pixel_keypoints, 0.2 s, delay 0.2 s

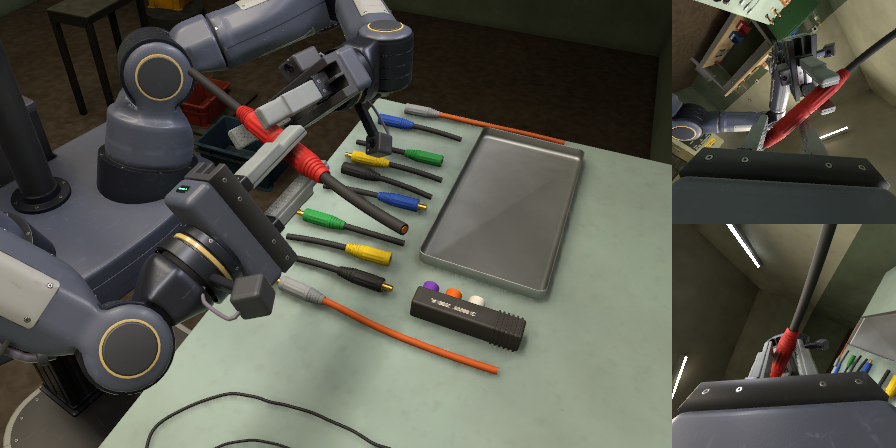R -31 -63 543, 60 -70 38, 50 70 51, 31. L -79 -97 580, -62 48 -62, 59 -24 -77, 45. Camera 640, 1 -75 -66

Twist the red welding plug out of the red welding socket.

R380537509443360514485424492 L496292499437336502406368495
